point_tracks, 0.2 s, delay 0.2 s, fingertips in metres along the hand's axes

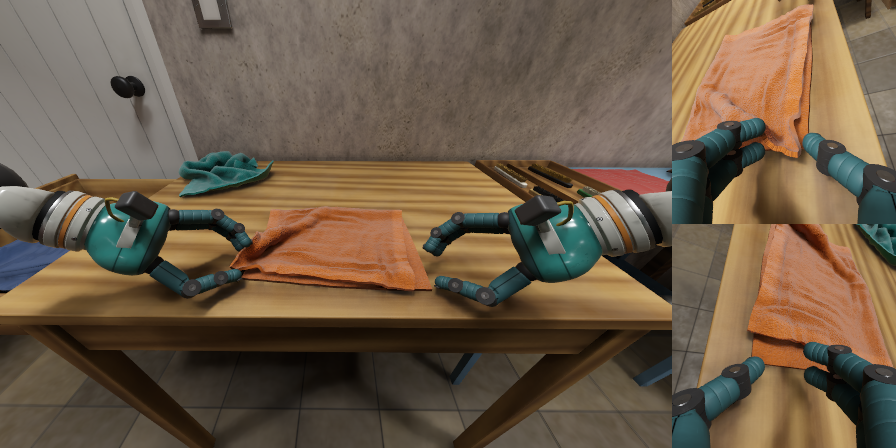R 149 56 315, -70 35 62, 0 -87 49, 32, tips 0 -25 145, 12 24 147, -12 24 147. L -147 50 325, 77 32 55, -1 87 -49, 31, tips 0 24 145, 12 -23 146, -12 -24 147. Base. Head 0 34. Camera 1060, 0 -83 -57
0: (552.6, 236.2, 0.240)
1: (445.6, 281.4, 0.302)
2: (437.0, 245.7, 0.328)
3 thumb: (0.000, -0.025, 0.145)
4 index: (0.012, 0.024, 0.147)
5 middle: (-0.012, 0.024, 0.147)
10: (127.9, 232.4, 0.259)
11: (229.4, 274.3, 0.313)
12: (237.6, 241.1, 0.338)
13 thumb: (0.000, 0.024, 0.145)
14 index: (0.012, -0.023, 0.146)
15 middle: (-0.012, -0.024, 0.147)
base: (0.000, 0.000, 0.000)
head: (0.000, 0.601)

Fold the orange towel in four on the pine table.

0: (577.9, 228.3, 0.232)
1: (463.8, 278.0, 0.294)
2: (453.2, 241.8, 0.320)
3 thumb: (0.000, -0.025, 0.146)
4 index: (0.012, 0.024, 0.146)
5 middle: (-0.012, 0.024, 0.146)
10: (101.9, 226.5, 0.248)
11: (210.4, 272.5, 0.304)
12: (220.6, 238.3, 0.329)
13 thumb: (0.000, 0.025, 0.145)
14 index: (0.012, -0.024, 0.146)
